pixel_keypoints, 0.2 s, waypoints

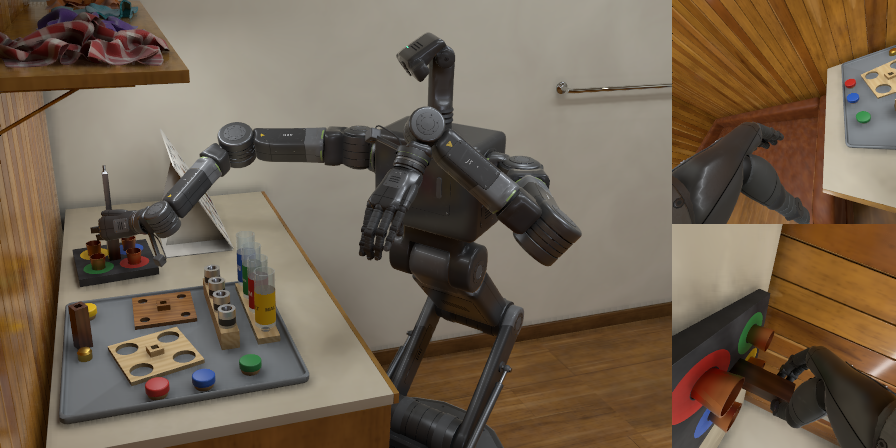R -595 17 1884, -39 -2 92, -91 16 -38, 25, tips 15 27 125, 24 67 125, 6 67 126, -10 43 56, -22 42 51. L 88 31 1327, -1 92 38, 59 -30 75, 96, tips 15 12 123, 21 -106 124, 4 -106 125, -13 -107 122, -28 -104 102. Base. Camera 1665, 1 -93 -38

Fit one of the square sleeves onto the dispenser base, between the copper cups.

R281510500286505501266510499t500499500i500502500m500501500r500500500l501499501 L548432500 B500500500
